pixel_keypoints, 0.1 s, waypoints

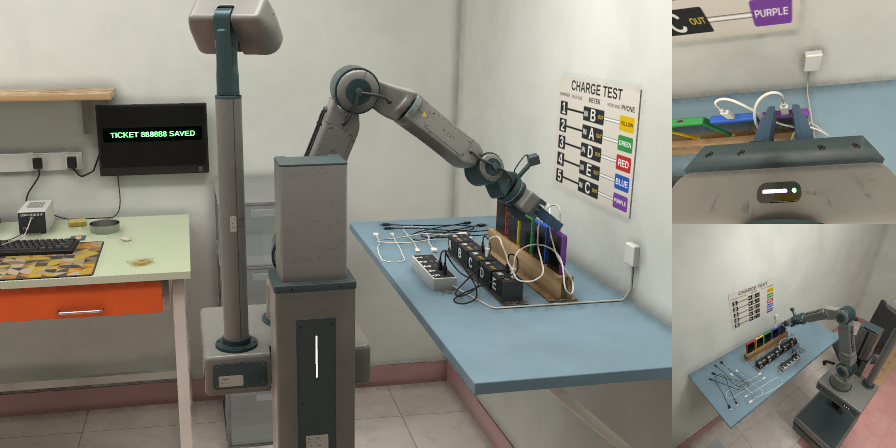R 511 -2 1944, 79 55 29, 17 25 -95, 24. Base. Camera 670, 0 -97 -25

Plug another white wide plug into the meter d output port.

R673447497706486497714493497 B500500500
